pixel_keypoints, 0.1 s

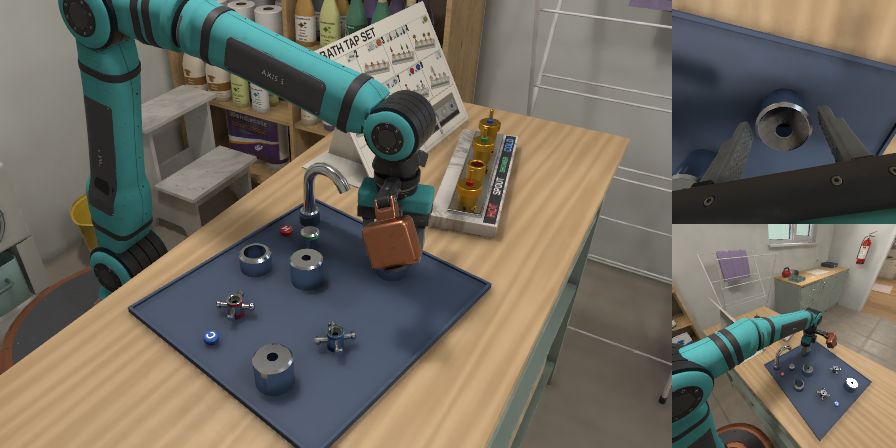R 93 44 983, 1 82 58, 96 15 -23, 68. Base. Camera 652, -1 -82 -58

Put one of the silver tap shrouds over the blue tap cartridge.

R559446500541535495570542505 B500500500
